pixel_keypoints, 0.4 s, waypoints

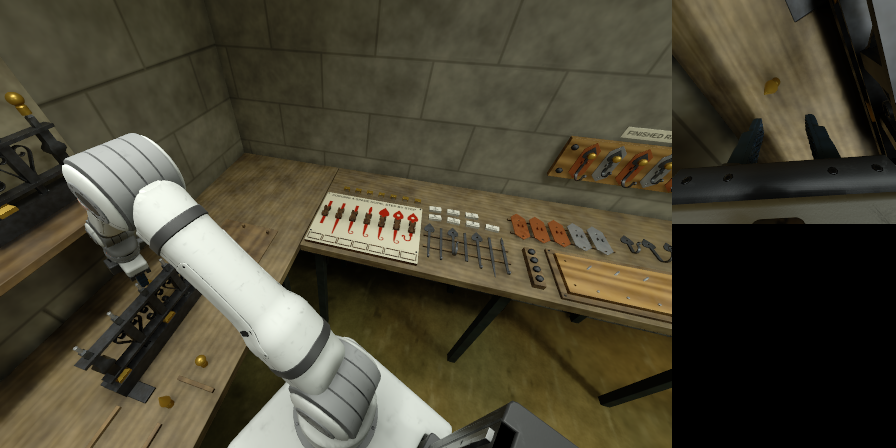R -567 149 761, -27 63 73, 74 62 -26, 48. Base. Camera 774, 0 -71 -70

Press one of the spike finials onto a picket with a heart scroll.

R308538569315562560314590532 B500500500
